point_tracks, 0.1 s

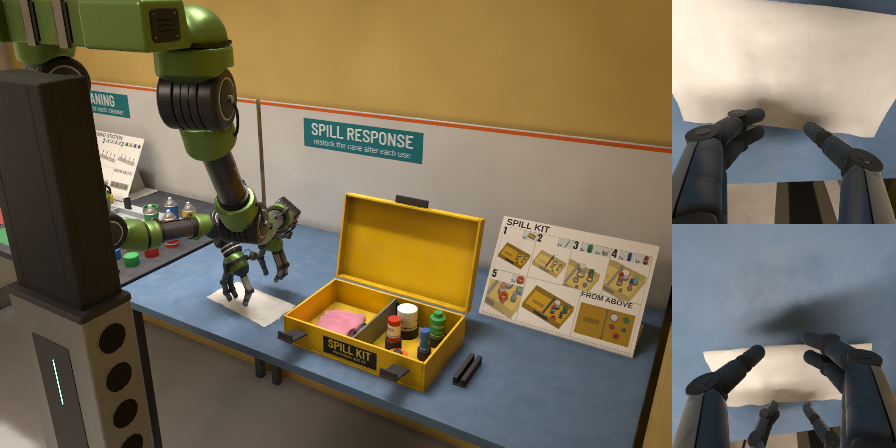R -202 157 1877, 1 93 38, 75 24 -61, 42, tips 0 -30 146, 12 29 147, -12 29 147. L -294 224 1791, 1 93 38, 75 24 -61, 42, tips 0 30 145, 12 -29 147, -12 -29 147. Base. Camera 1736, -1 -93 -38
0: (269.2, 237.9, 1.832)
1: (264.7, 269.9, 1.896)
2: (278.1, 275.5, 1.858)
3: (0.000, -0.030, 0.146)
4: (0.012, 0.029, 0.147)
5: (-0.012, 0.029, 0.147)
10: (234.8, 261.2, 1.745)
11: (244.4, 300.4, 1.772)
12: (231.1, 293.8, 1.810)
13: (0.000, 0.030, 0.145)
14: (0.012, -0.029, 0.147)
15: (-0.012, -0.029, 0.147)
base: (0.000, 0.000, 0.000)

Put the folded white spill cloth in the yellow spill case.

0: (269.3, 238.0, 1.832)
1: (264.7, 269.9, 1.896)
2: (278.1, 275.6, 1.858)
5: (-0.012, 0.029, 0.146)
10: (235.8, 265.2, 1.753)
11: (245.4, 304.1, 1.780)
12: (232.0, 297.5, 1.818)
